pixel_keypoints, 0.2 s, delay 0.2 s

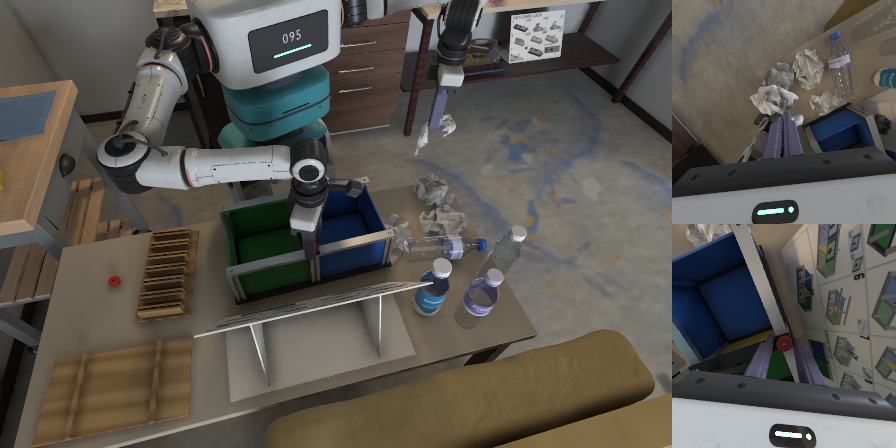R -52 50 846, -1 62 78, -21 76 -61, 38. L 249 -259 941, -2 62 78, -9 78 -62, 2. Base. Camera 1616, 1 -62 -79

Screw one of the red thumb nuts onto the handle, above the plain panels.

R474480500477525486475536514 L608282500596350502596344497 B500500500
